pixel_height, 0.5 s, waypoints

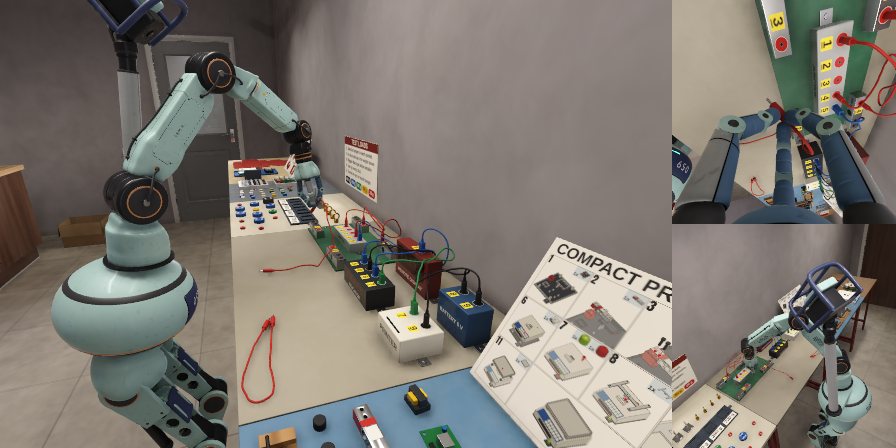R -86 338 1208, 19 98 -10, 88 -22 -43, 6, tips 0 -14 147, 8 5 147, -9 5 147. Base. Camera 499, 0 33 94, 100 1 0

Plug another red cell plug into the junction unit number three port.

R332202157485502461494i492498496m509499496 B500500500
